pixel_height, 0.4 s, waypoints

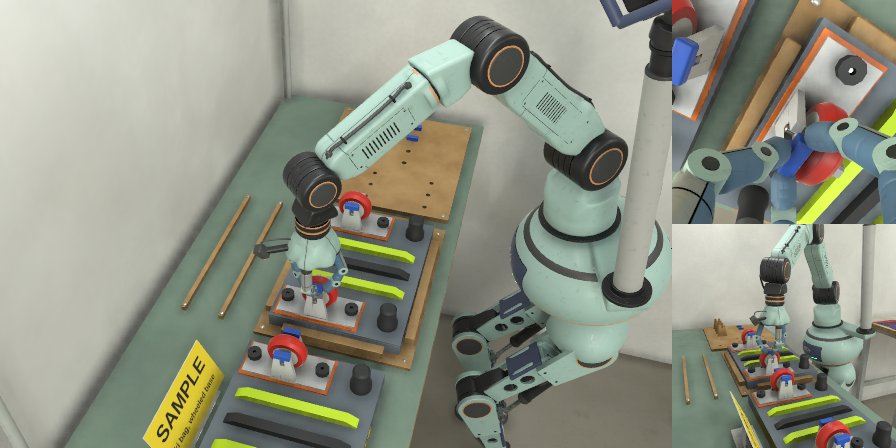R -32 955 860, 0 100 0, 29 0 96, 18, tips 0 -3 145, 21 12 146, -21 12 146. Base. Camera 1074, 1 68 73, 100 -1 0

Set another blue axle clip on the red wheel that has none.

R313288117500500500485t500504497i493497497m508497497 B500500500
